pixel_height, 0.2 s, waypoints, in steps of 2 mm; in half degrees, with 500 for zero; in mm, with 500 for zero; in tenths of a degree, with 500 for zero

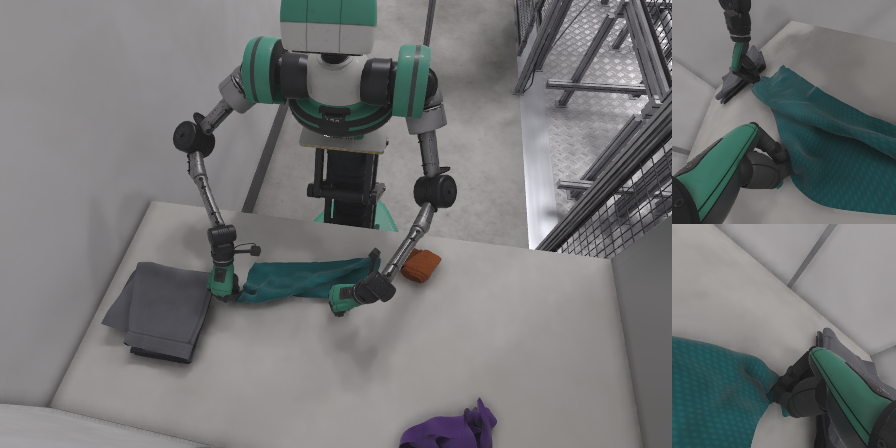R -398 1094 381, 1 100 -2, -23 -2 -97, 0, tips 15 39 125, 21 50 125, 3 45 125, -13 47 121, -28 49 109. L -61 1093 352, 0 100 0, 99 0 -10, 0, tips 17 -44 124, 22 -51 126, 7 -52 126, -13 -47 122, -28 -49 110. Base. Camera 1950, -7 87 49, 100 8 0

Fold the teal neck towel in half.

R235294426502500500500t506539478i497478489m502491495r500500500l500500500 L343301425500500500500t503463479i496524488m498513493r500499500l500499500 B500501500
